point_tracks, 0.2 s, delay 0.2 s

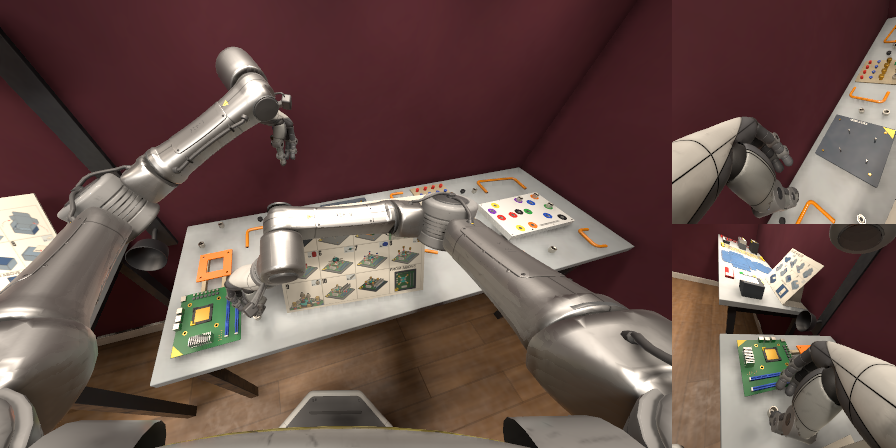R -206 201 539, -4 80 59, -90 -29 33, 29, tips 15 28 133, 25 73 135, 6 74 134, -11 44 71. L -142 -192 646, 2 79 62, -20 61 -77, 29, tips 15 -28 134, 26 -73 136, 7 -73 136, -11 -43 71. Base. Camera 1458, 0 -68 -73
0: (238.6, 273.2, 0.468)
1: (257.3, 310.9, 0.531)
2: (241.6, 302.4, 0.548)
3: (0.015, 0.028, 0.133)
4: (0.025, 0.073, 0.135)
5: (0.006, 0.074, 0.134)
6: (-0.011, 0.044, 0.071)
10: (278.2, 110.7, 0.572)
11: (282.4, 159.6, 0.627)
12: (288.7, 153.2, 0.664)
13: (0.015, -0.028, 0.134)
14: (0.026, -0.073, 0.136)
15: (0.007, -0.073, 0.136)
16: (-0.011, -0.043, 0.071)
base: (0.000, 0.000, 0.000)

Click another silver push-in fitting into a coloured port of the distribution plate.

0: (237.1, 285.4, 0.510)
1: (259.3, 310.7, 0.591)
2: (243.1, 304.3, 0.602)
3: (0.015, 0.027, 0.135)
4: (0.025, 0.075, 0.135)
5: (0.007, 0.074, 0.135)
6: (-0.011, 0.043, 0.071)
10: (278.3, 110.7, 0.572)
11: (282.4, 159.6, 0.627)
12: (288.7, 153.2, 0.665)
